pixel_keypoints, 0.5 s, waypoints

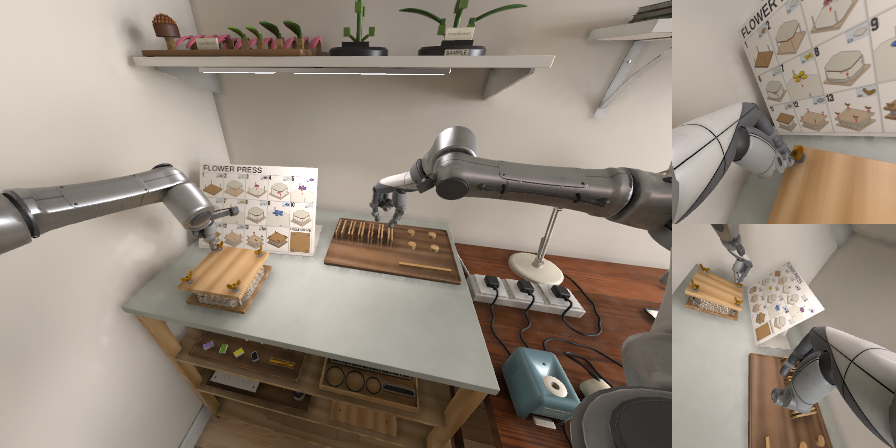R 125 -11 623, -5 81 59, -73 -43 53, 12, tips 15 30 134, 16 71 136, 7 47 80, -11 43 71. L -377 63 728, -5 80 60, 54 52 -66, 0, tips 17 -44 134, 18 -56 136, 7 -48 68, -11 -47 60. Base. Head -17 34. Camera 558, 0 -83 -56

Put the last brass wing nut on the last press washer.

R555429500551495502544490495t500500500i501499500m500500500r500500500 L364479497377530497376524497t500494498i501507497m500501501r500501500 B500500500
